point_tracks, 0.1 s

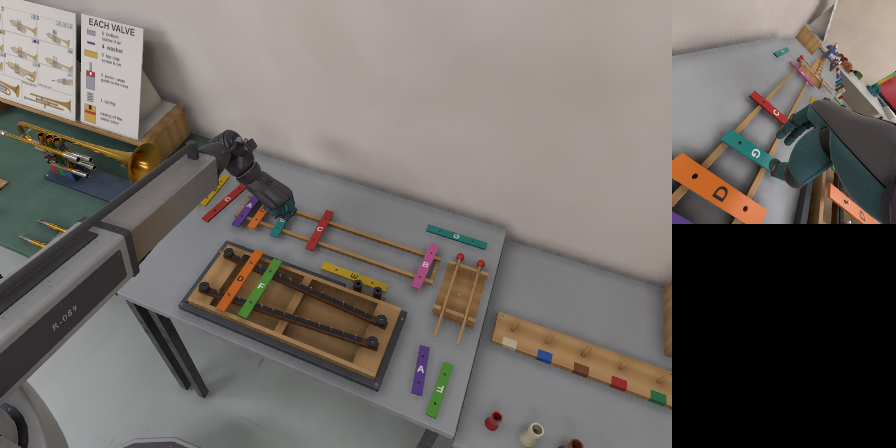R -148 -30 1243, 0 65 76, 94 26 -22, 30, tips 15 25 122, 24 70 123, 6 70 122, -9 32 78, -18 32 70. Base. Camera 1000, 1 -65 -76
0: (274.2, 178.5, 1.152)
1: (270.1, 209.1, 1.249)
2: (287.5, 213.9, 1.237)
3: (0.015, 0.025, 0.122)
4: (0.024, 0.070, 0.123)
5: (0.006, 0.070, 0.122)
6: (-0.009, 0.032, 0.078)
7: (-0.018, 0.032, 0.070)
base: (0.000, 0.000, 0.000)

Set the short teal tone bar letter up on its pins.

0: (276.4, 176.8, 1.173)
1: (271.9, 207.0, 1.270)
2: (289.2, 211.6, 1.259)
6: (-0.009, 0.031, 0.078)
7: (-0.018, 0.033, 0.070)
